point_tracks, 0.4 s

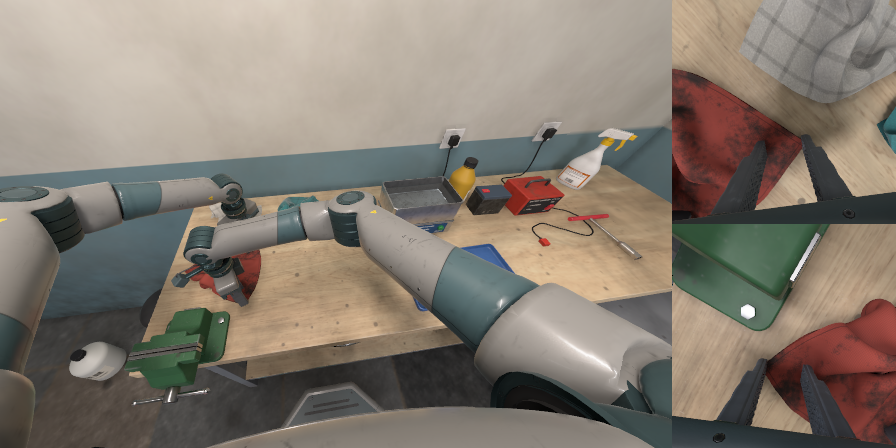R -295 220 695, -1 66 75, -51 -65 57, 45. L -311 73 826, 0 66 75, 43 -67 60, 46. Base. Head -8 48. Camera 1582, 0 -67 -75
0: (226.1, 274.8, 0.606)
1: (242.9, 302.7, 0.677)
2: (237.3, 285.3, 0.714)
10: (240.3, 220.9, 0.736)
11: (256.4, 236.3, 0.846)
12: (244.6, 249.5, 0.806)
base: (0.000, 0.000, 0.000)
head: (-0.140, 0.839)

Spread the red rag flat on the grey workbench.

0: (226.5, 275.6, 0.608)
1: (242.8, 302.3, 0.681)
2: (237.8, 286.7, 0.714)
10: (240.7, 221.9, 0.740)
11: (256.1, 237.9, 0.847)
12: (245.7, 249.4, 0.812)
